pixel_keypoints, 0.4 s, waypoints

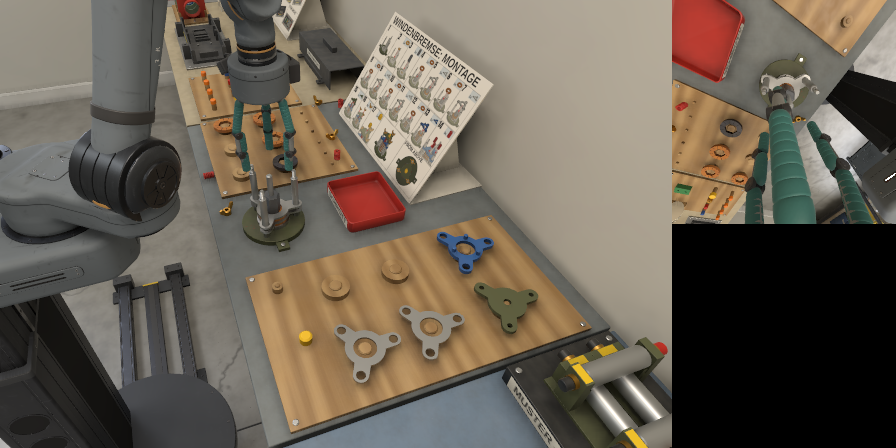R -131 -129 928, -1 73 68, 5 68 -73, 76. Base. Camera 1549, 1 -73 -68

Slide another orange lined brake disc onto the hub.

R429277651435337633432372643 B500500500
